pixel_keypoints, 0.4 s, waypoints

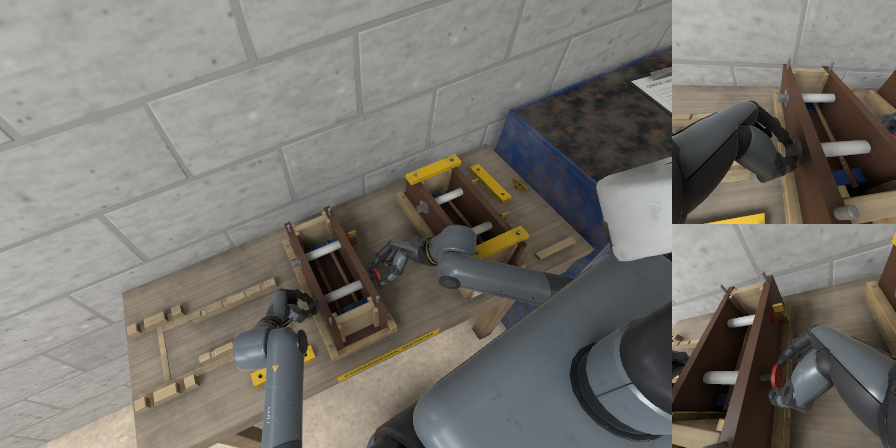R 109 125 936, -60 74 31, -22 -53 82, 21, tips 16 18 123, 25 65 125, 6 45 64, -14 43 56. L -68 199 904, 66 19 72, 52 58 -63, 6, tips 17 -29 123, 24 -58 124, 6 -45 63, -14 -43 57. Base. Camera 931, -10 -57 -82

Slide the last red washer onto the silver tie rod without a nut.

R568524497538580504535571491t503517497i499484495m500500500r500499500 L433618501473624504470617499t504484496i499514494m500500500r500500500 B500500500
